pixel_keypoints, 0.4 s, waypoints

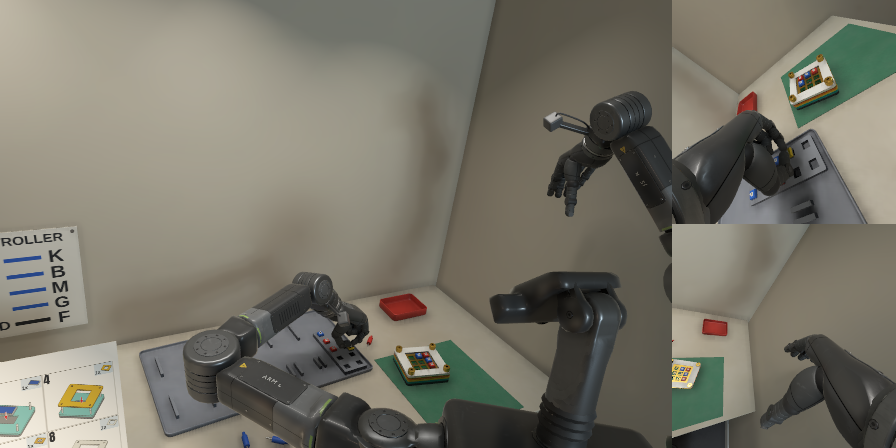R 465 -48 1008, -10 91 40, 14 -38 91, 96, tips 15 -12 123, 21 106 124, 4 106 125, -13 107 122, -28 104 102. L 36 301 1210, -4 90 44, -84 20 -50, 0, tips 18 -38 105, 19 -53 107, 7 -44 64, -10 -41 58, -22 -41 52. Base. Camera 1599, 10 -91 -39

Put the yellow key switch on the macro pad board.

R740379501731478501715450501 L556617496548680496555677494t501498499i501502499m500500500r500500501l501501500 B500500500
